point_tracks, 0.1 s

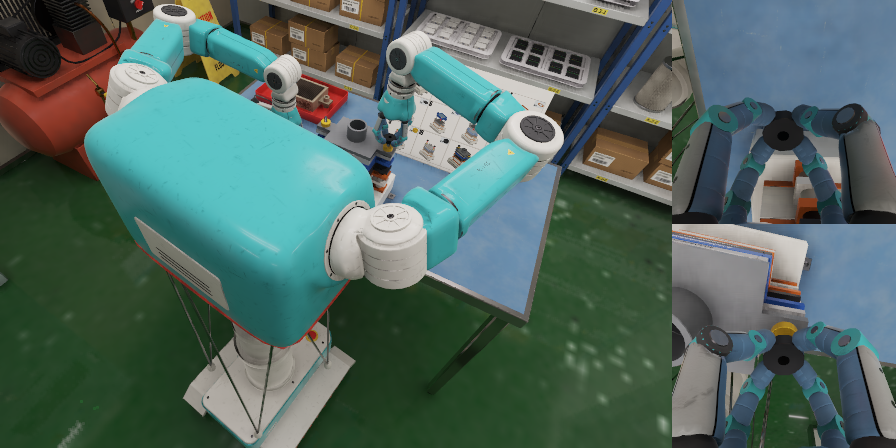R 131 -209 930, -6 60 79, 47 72 -51, 22, tips 0 -18 121, 18 0 122, 0 18 122, -18 0 122. L -139 -222 1072, -6 61 79, -36 -76 55, 22, tips 0 17 123, 18 0 123, 0 -18 122, -18 0 122. Base. Camera 836, 6 -61 -79
0: (398.8, 93.4, 0.834)
1: (384.4, 131.4, 0.940)
2: (393.9, 142.0, 0.919)
3: (0.000, -0.018, 0.121)
4: (0.018, 0.000, 0.122)
5: (0.000, 0.018, 0.122)
6: (-0.018, 0.000, 0.122)
10: (283.4, 106.8, 0.976)
11: (283.1, 138.4, 1.083)
12: (287.5, 148.2, 1.060)
13: (0.000, 0.017, 0.123)
14: (0.018, 0.000, 0.123)
15: (0.000, -0.018, 0.122)
16: (-0.018, 0.000, 0.122)
base: (0.000, 0.000, 0.000)

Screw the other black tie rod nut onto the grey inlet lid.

0: (398.8, 93.3, 0.834)
1: (386.0, 133.2, 0.936)
2: (392.3, 140.1, 0.922)
3: (0.000, -0.005, 0.114)
4: (-0.002, -0.001, 0.111)
5: (0.000, -0.001, 0.111)
6: (0.003, 0.000, 0.110)
10: (284.5, 87.3, 0.930)
11: (284.7, 124.1, 1.033)
12: (287.7, 130.4, 1.018)
13: (0.000, 0.005, 0.117)
14: (0.001, 0.000, 0.114)
15: (0.000, -0.001, 0.114)
16: (-0.003, 0.000, 0.115)
